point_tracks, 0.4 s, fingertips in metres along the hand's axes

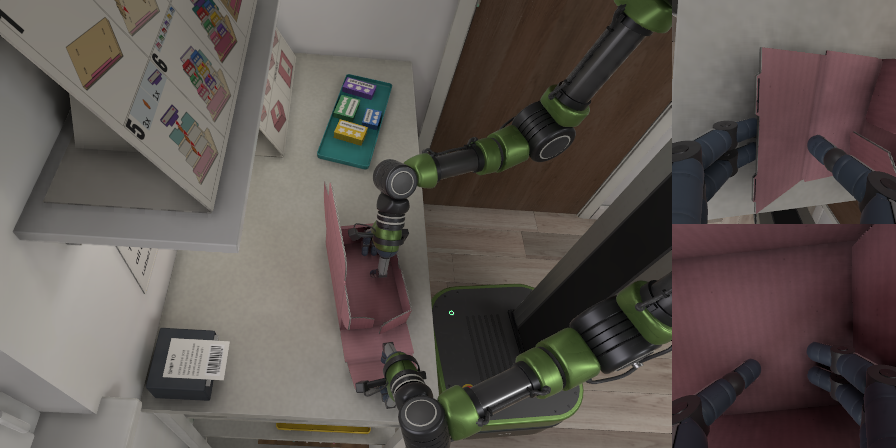R 85 88 1154, -21 54 82, -14 -84 52, 39, tips 0 -29 146, 12 28 146, -12 27 146. L 105 306 999, -11 24 96, -12 -97 23, 40, tips 0 29 146, 12 -28 146, -12 -28 146. Base. Camera 1823, 7 -55 -83
0: (386.0, 233.8, 1.056)
1: (373.5, 271.6, 1.138)
2: (368.9, 249.5, 1.169)
3 thumb: (0.000, -0.029, 0.146)
4 index: (0.012, 0.028, 0.146)
5 middle: (-0.012, 0.027, 0.146)
10: (400.9, 376.7, 0.884)
11: (384.6, 358.1, 1.006)
12: (388.8, 388.4, 0.992)
13 thumb: (0.000, 0.029, 0.146)
14 index: (0.012, -0.028, 0.146)
15 middle: (-0.012, -0.028, 0.146)
base: (0.000, 0.000, 0.000)

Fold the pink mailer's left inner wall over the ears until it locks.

0: (385.5, 236.7, 1.067)
1: (373.6, 276.7, 1.146)
2: (368.0, 249.4, 1.184)
3 thumb: (0.000, -0.038, 0.148)
4 index: (0.012, 0.027, 0.146)
5 middle: (-0.012, 0.037, 0.149)
10: (401.8, 355.5, 0.894)
11: (381.8, 331.4, 1.014)
12: (384.4, 361.0, 1.008)
14 index: (0.012, -0.027, 0.146)
